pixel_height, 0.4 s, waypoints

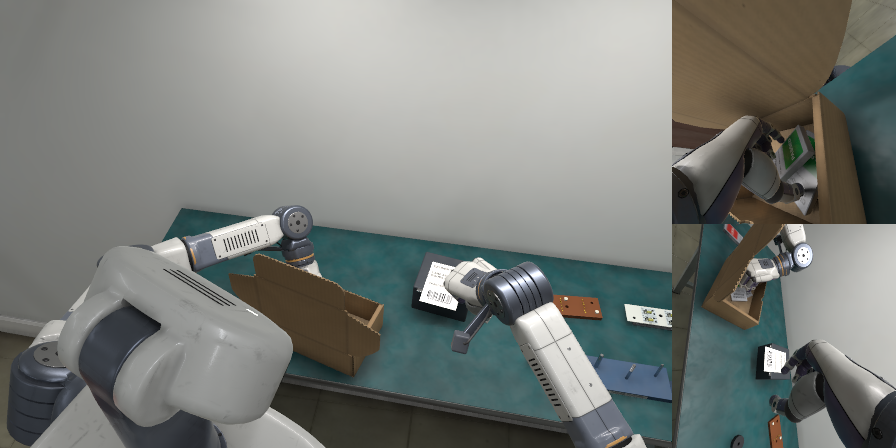R 217 817 620, 30 93 23, -62 0 79, 21, tips 15 22 124, 15 72 125, 6 43 74, -10 40 66, -22 39 60. L -77 996 725, 22 97 1, -5 0 100, 46, tips 15 -5 124, 15 -88 126, 6 -44 74, -10 -40 66, -21 -39 60. Camera 1028, -2 70 71, 100 3 0

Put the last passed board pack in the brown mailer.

R471306211500500500499t500500500i501500500m500500500r500500501l500500500 L308304084500498500501t499501500i500498500m500500501r500500501l501500500
